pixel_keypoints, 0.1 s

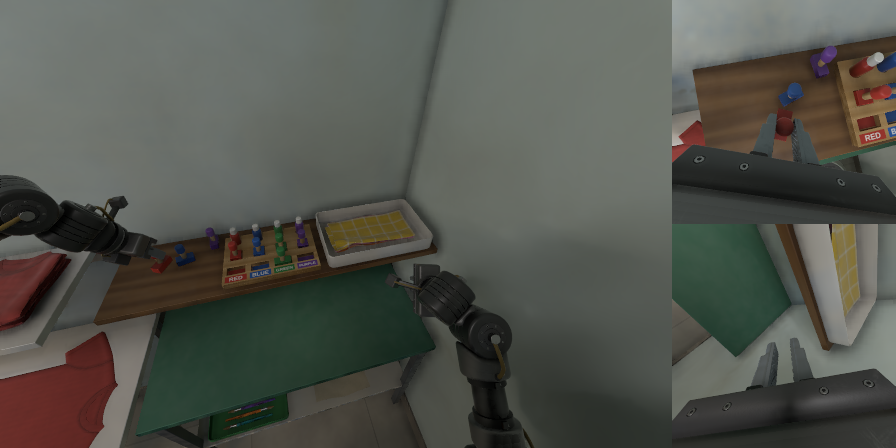R 206 157 670, 4 12 99, 4 -99 12, 18. L -467 77 660, 5 35 94, 99 13 -10, 22. Base. Head 0 41. Camera 1645, 0 -75 -66

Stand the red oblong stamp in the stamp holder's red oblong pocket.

R592598500 L285522503331545500321540503 B500500500
